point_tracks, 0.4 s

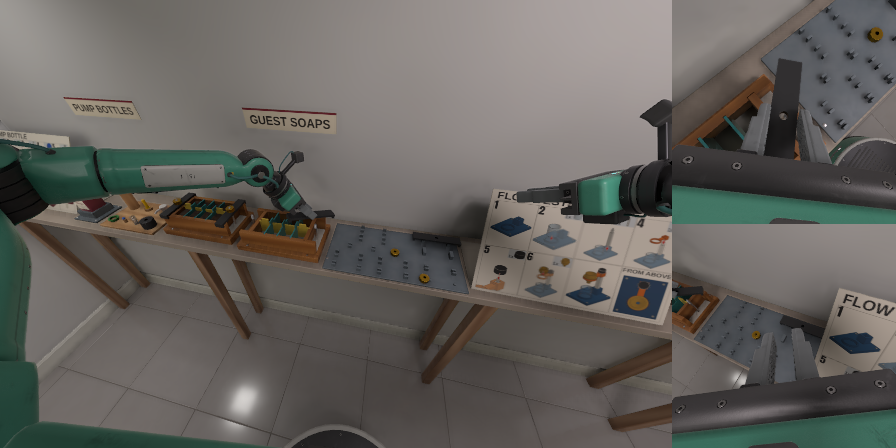R 359 -53 414, -29 -7 96, 94 -22 27, 18. L -79 -37 668, 52 44 73, 46 58 -67, 29. Base. Camera 1351, 0 -76 -65
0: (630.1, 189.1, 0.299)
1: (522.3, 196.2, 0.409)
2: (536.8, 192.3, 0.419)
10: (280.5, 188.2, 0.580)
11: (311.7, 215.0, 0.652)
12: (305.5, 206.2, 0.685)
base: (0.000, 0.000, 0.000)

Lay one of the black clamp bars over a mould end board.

0: (630.0, 189.1, 0.299)
1: (522.3, 196.2, 0.409)
2: (536.7, 192.3, 0.419)
10: (253.9, 187.1, 0.574)
11: (285.1, 207.5, 0.668)
12: (281.3, 204.7, 0.679)
